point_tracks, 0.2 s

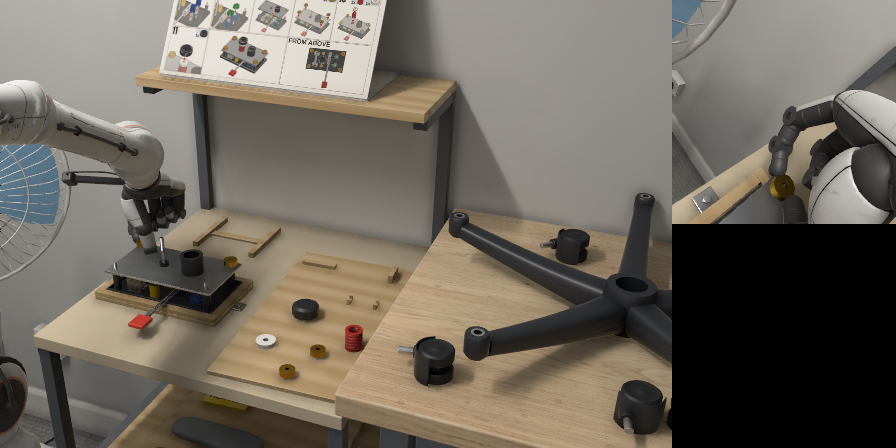R -366 43 1570, -2 88 48, -6 -48 88, 0, tips 10 50 154, 39 80 156, 9 63 104, -14 57 93, -31 57 84. Base. Camera 785, 1 -90 -44
0: (139.1, 189.8, 1.512)
1: (144.6, 248.2, 1.561)
2: (146.1, 242.9, 1.579)
3: (0.010, 0.050, 0.154)
4: (0.039, 0.080, 0.156)
5: (0.009, 0.063, 0.104)
6: (-0.014, 0.057, 0.093)
7: (-0.031, 0.057, 0.084)
base: (0.000, 0.000, 0.000)

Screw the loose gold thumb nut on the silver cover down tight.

0: (139.1, 189.8, 1.512)
1: (144.6, 248.2, 1.561)
2: (146.1, 242.9, 1.578)
3: (0.015, 0.053, 0.153)
4: (0.036, 0.076, 0.155)
7: (-0.030, 0.057, 0.084)
